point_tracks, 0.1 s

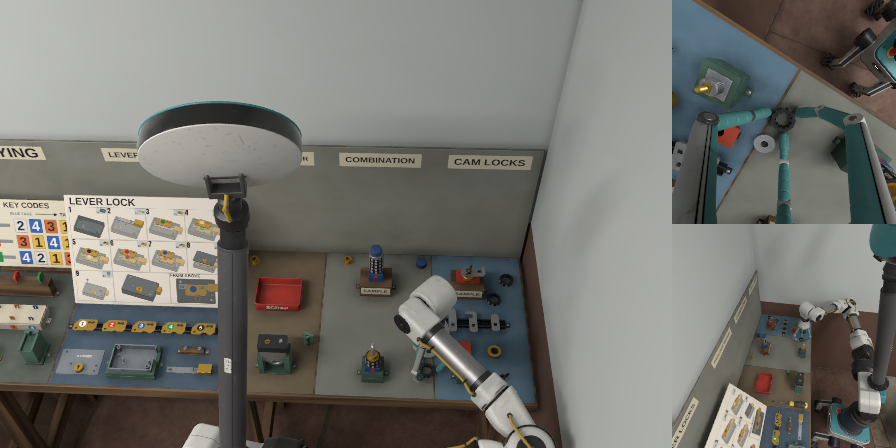R 222 353 1895, 3 67 75, -100 -2 6, 41, tips 0 -28 199, 22 13 198, -22 13 198. Base. Camera 1668, -3 -67 -74
0: (428.7, 340.3, 1.806)
1: (438.3, 367.9, 1.893)
2: (413.4, 367.0, 1.897)
3: (0.000, -0.028, 0.199)
4: (0.022, 0.013, 0.198)
5: (-0.022, 0.013, 0.198)
base: (0.000, 0.000, 0.000)

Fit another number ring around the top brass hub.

0: (429.0, 340.6, 1.806)
1: (440.2, 368.2, 1.894)
2: (412.0, 367.2, 1.898)
3: (0.000, -0.030, 0.199)
4: (0.027, 0.016, 0.200)
5: (-0.027, 0.015, 0.200)
